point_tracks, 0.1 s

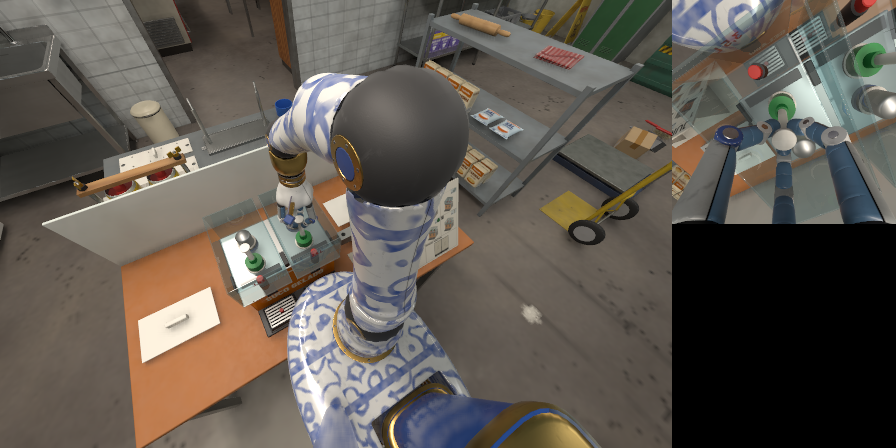R -100 -7 649, -1 62 78, -86 -40 31, 9, tips 0 -14 146, 11 6 146, -10 6 146. Base. Camera 878, 0 -55 -84
0: (293.2, 187.9, 0.556)
1: (303.0, 222.5, 0.645)
2: (294.3, 218.3, 0.654)
3: (0.000, -0.014, 0.146)
4: (0.011, 0.006, 0.146)
5: (-0.010, 0.006, 0.146)
base: (0.000, 0.000, 0.000)

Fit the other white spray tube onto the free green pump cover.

0: (295.1, 191.5, 0.559)
1: (302.5, 223.9, 0.652)
2: (296.5, 220.9, 0.657)
3: (0.000, -0.006, 0.143)
4: (0.002, 0.000, 0.141)
5: (0.000, 0.000, 0.141)
